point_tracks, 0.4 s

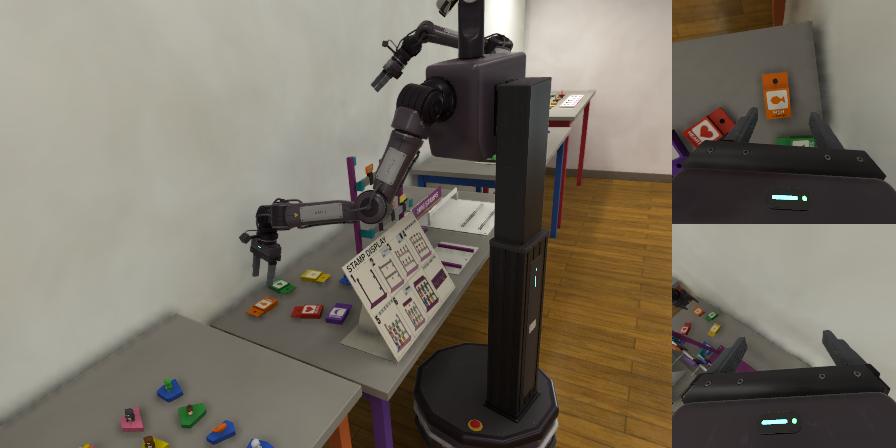R 166 -572 1858, -67 69 29, -4 -42 91, 110. L -240 174 1460, -14 96 24, -65 -27 70, 74. Base. Camera 800, -11 -91 -39
0: (395.3, 62.5, 1.823)
1: (377.0, 87.6, 1.799)
2: (373.0, 83.1, 1.917)
10: (265.5, 241.4, 1.431)
11: (254.1, 271.2, 1.493)
12: (269.6, 281.5, 1.427)
base: (0.000, 0.000, 0.000)

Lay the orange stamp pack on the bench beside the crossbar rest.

0: (395.4, 62.5, 1.823)
1: (377.0, 87.6, 1.798)
2: (373.1, 83.1, 1.916)
10: (262.1, 251.2, 1.437)
11: (254.1, 282.2, 1.497)
12: (273.3, 289.6, 1.439)
